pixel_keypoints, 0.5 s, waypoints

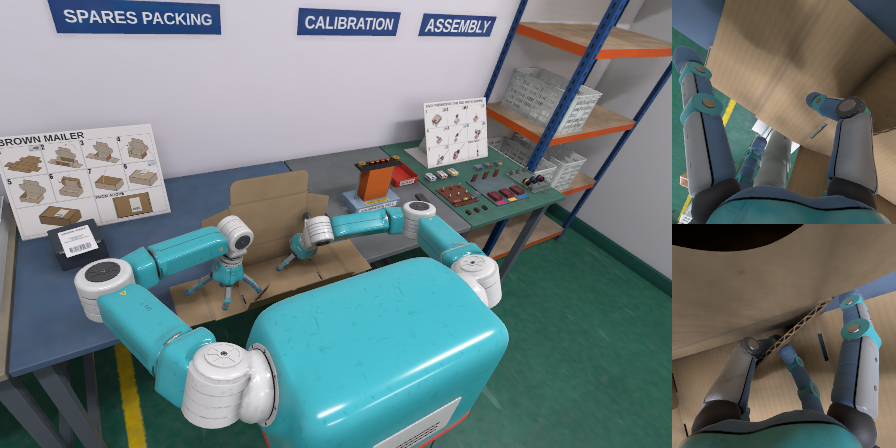R -130 95 1221, -40 35 84, 67 74 1, 0, tips 0 -10 124, 76 0 122, 0 1 120, -76 0 122. L -305 192 1033, -29 79 54, -30 -61 73, 66, tips 0 40 123, 94 0 111, 0 -40 123, -95 0 109. Base. Camera 1663, 14 -77 -63

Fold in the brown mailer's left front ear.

R471528506457542505461549505t500530478i501500500m500469469r500500500 L403564508396593512396632504t500500500i503500497m500499500r496500496 B500500500
